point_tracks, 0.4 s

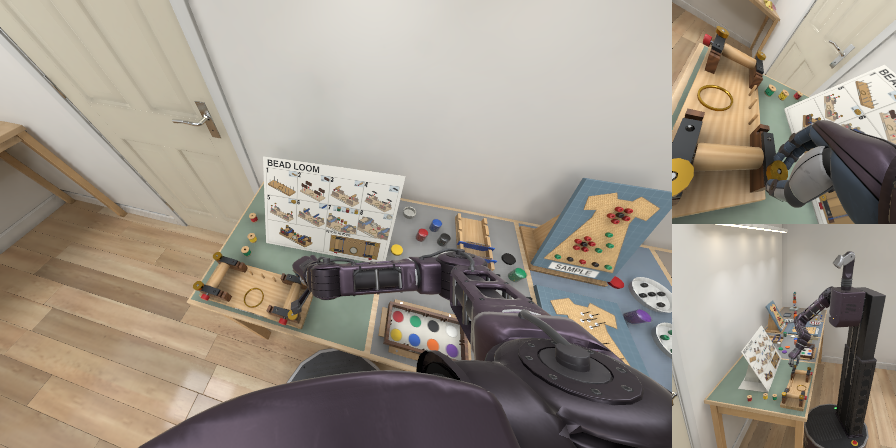R -87 158 634, 0 58 82, -61 -65 46, 19, tips 13 23 104, 20 55 105, 5 55 105, -9 35 47, -18 35 43. Base. Head -8 55. Camera 698, 0 -57 -82
0: (299.0, 260.0, 0.536)
1: (308.2, 284.2, 0.625)
2: (300.7, 273.6, 0.643)
3: (0.013, 0.023, 0.104)
4: (0.020, 0.055, 0.105)
5: (0.005, 0.055, 0.105)
6: (-0.009, 0.035, 0.047)
7: (-0.018, 0.035, 0.043)
base: (0.000, 0.000, 0.000)
head: (-0.141, 0.959)

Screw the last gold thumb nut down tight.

0: (298.4, 260.4, 0.536)
1: (312.9, 281.2, 0.630)
2: (296.1, 277.0, 0.638)
3: (0.013, 0.018, 0.104)
4: (0.020, 0.060, 0.106)
5: (0.005, 0.060, 0.105)
6: (-0.008, 0.034, 0.047)
7: (-0.018, 0.034, 0.044)
head: (-0.143, 0.958)
